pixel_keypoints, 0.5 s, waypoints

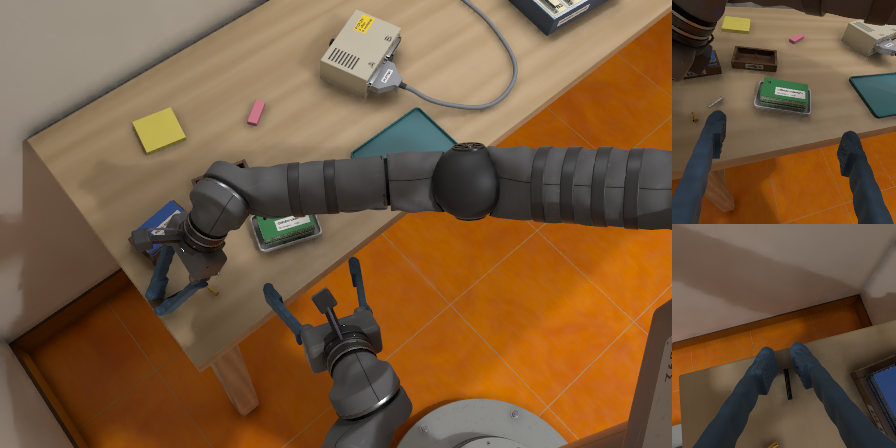R -282 122 1040, -52 65 56, -56 -75 35, 16. L -34 87 963, -30 -49 82, 94 -28 18, 118. Camera 1773, 3 -44 -90

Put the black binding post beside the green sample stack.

R354542498330620500322599498 L501660501519565500433605500
